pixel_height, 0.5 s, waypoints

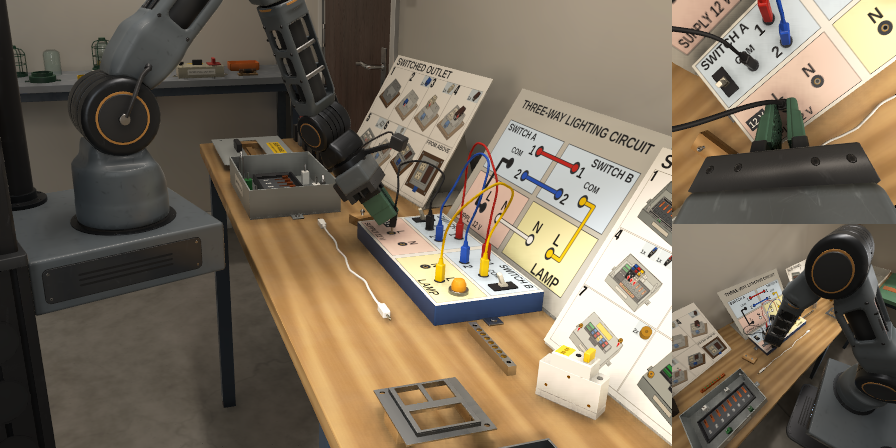R 91 420 1194, 58 80 -14, -24 0 -97, 11. Base. Camera 492, 0 35 94, 100 -1 0

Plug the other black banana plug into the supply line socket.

R383219057500500501490 B500500500
